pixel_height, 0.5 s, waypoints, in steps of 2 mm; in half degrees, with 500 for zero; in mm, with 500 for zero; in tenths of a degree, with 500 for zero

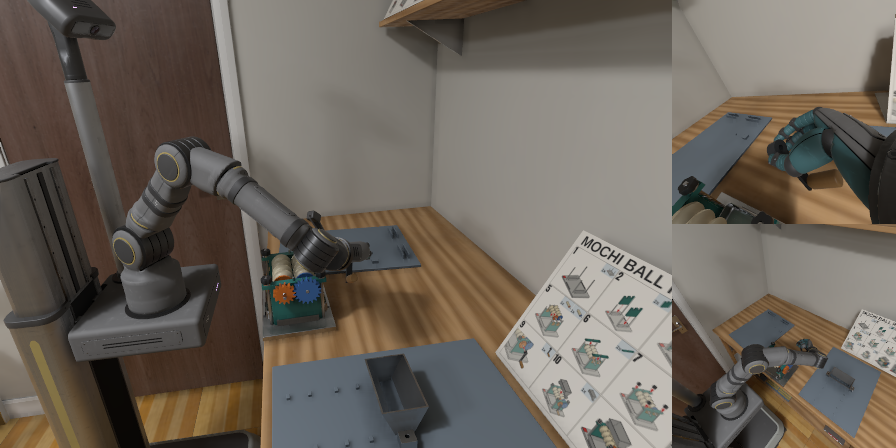R 10 396 815, -23 53 82, 97 9 21, 12, tips 13 28 104, 19 54 105, 3 50 104. Base. Camera 1391, -2 37 93, 100 5 0

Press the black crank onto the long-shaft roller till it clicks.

R305297475543504501488t503525488i499485495m501488494 B500500500
